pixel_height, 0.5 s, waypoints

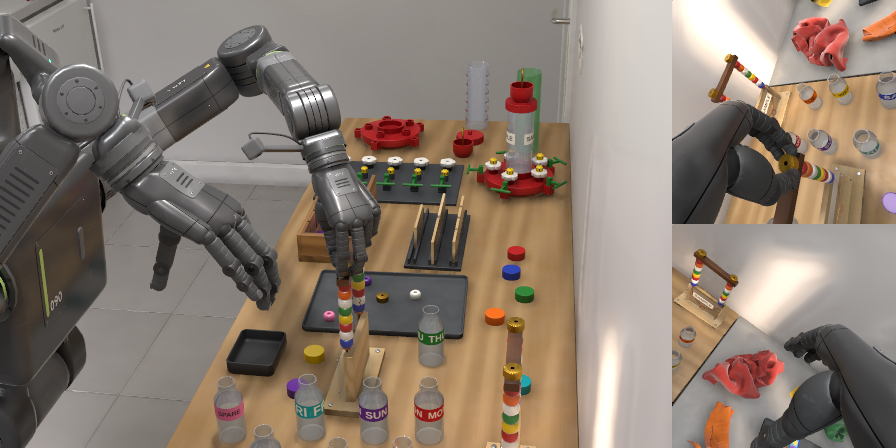R -149 482 823, 0 100 0, 98 0 -20, 96, tips 15 -12 123, 21 106 124, 4 106 125, -13 107 122, -28 104 102. L -27 667 1176, -1 100 1, -45 -1 89, 13, tips 15 -33 124, 23 -59 125, 6 -63 125, -9 -41 57, -21 -41 52. Base. Camera 914, -2 46 89, 100 5 0

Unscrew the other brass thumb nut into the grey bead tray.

R212282432500500500500 L340263247501390500487t502484495i499507498m500509497r499497498l500500500 B500500500
